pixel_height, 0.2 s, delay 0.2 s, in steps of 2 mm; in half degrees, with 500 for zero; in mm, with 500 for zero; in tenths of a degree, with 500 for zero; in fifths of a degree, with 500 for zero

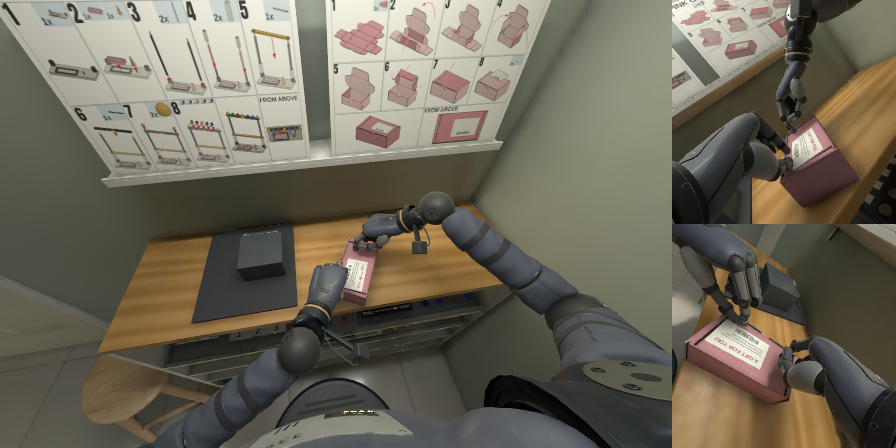R 100 532 369, -8 100 1, -95 -8 32, 0, tips 33 78 94, 25 89 126, 5 40 64, -9 38 59, -22 38 55. L 17 526 277, 20 79 58, -25 61 -75, 0, tips 13 -37 124, 16 -55 126, 7 -44 74, -10 -40 66, -21 -39 60. Base. Head -9 49. Camera 1421, 0 75 66, 100 0 0

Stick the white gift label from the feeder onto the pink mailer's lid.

R370244454500500499500t500500501i502516497m500500500r500500500l500500500 L342270465500500500500t502500501i500500500m500500500r500500499l501500499 B500500500 E501500
